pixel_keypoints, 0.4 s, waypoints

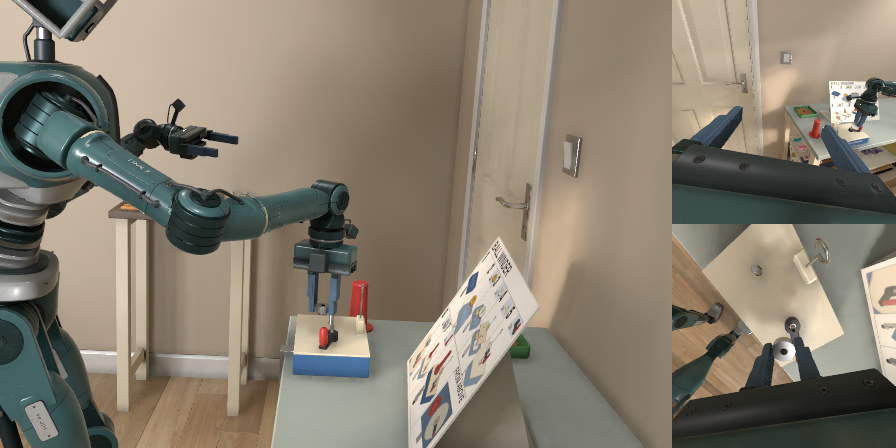R -25 156 1424, -5 98 21, 94 12 -31, 29. L -279 -193 1870, 95 18 -25, -29 35 -89, 110. Base. Camera 1363, 5 -98 -21

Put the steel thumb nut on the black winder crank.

R494534502482623501499628503 L344372500
